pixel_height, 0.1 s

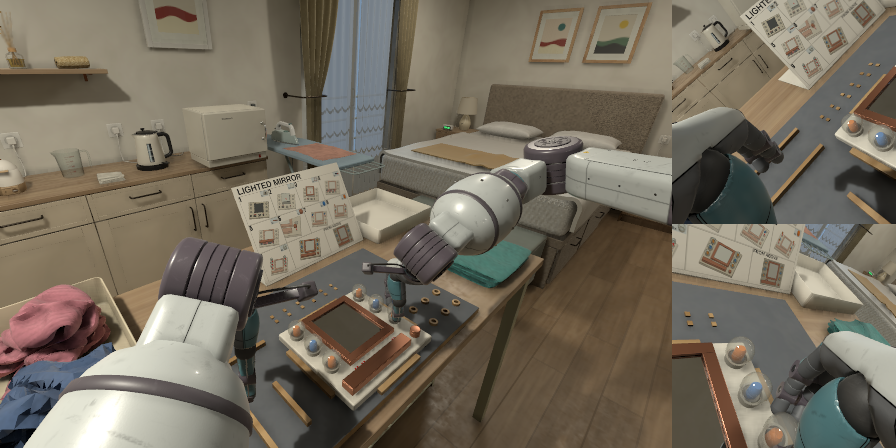R 152 519 627, 1 100 2, 8 -2 100, 30, tips 21 32 153, 34 82 155, 9 82 154. L -146 427 395, 0 100 0, 40 0 -92, 119, tips 21 12 152, 30 -128 154, 6 -128 154. Base. Camera 599, 1 44 90, 100 -2 0

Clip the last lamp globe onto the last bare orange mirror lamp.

R395306078501501501485t503525493i498486496m500490496 L239353171500500500499t501500500i500500500 B500500500
